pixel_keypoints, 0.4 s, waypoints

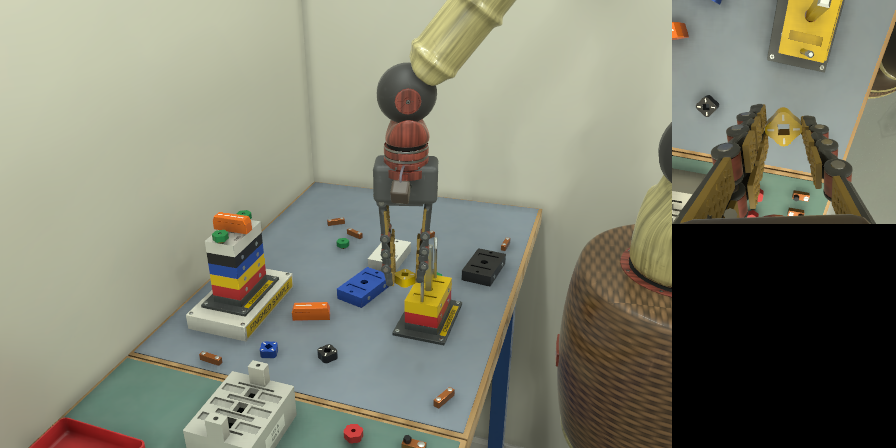R 108 69 1052, 4 89 45, 99 3 -15, 31. Camera 705, -5 -89 -45

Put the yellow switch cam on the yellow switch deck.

R590399560577497561602502555
